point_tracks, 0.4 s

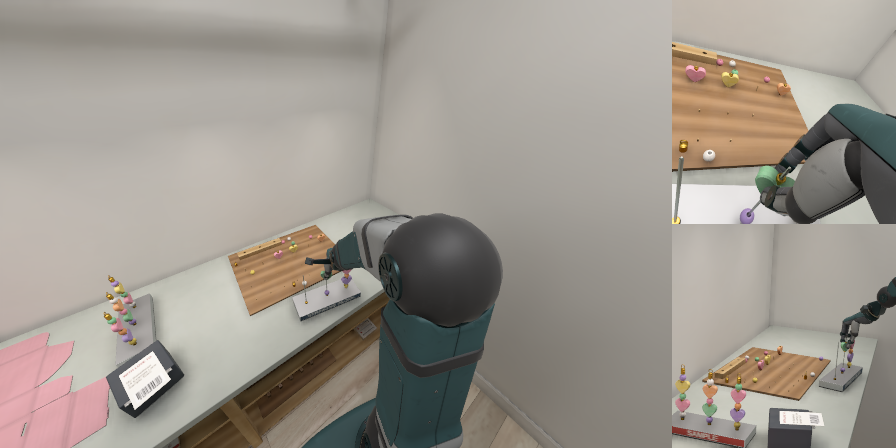R -32 168 764, -26 78 57, 9 -57 82, 2, tips 15 34 124, 16 58 126, 7 44 67. Base. Camera 717, 0 -82 -57
0: (334.6, 247.1, 0.695)
1: (325.2, 274.8, 0.755)
2: (326.0, 270.0, 0.773)
3: (0.015, 0.034, 0.124)
4: (0.016, 0.058, 0.126)
5: (0.007, 0.044, 0.067)
base: (0.000, 0.000, 0.000)

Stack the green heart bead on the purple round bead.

0: (334.7, 260.4, 0.728)
1: (325.7, 285.7, 0.789)
2: (326.4, 281.3, 0.805)
3: (0.016, 0.039, 0.123)
4: (0.016, 0.053, 0.124)
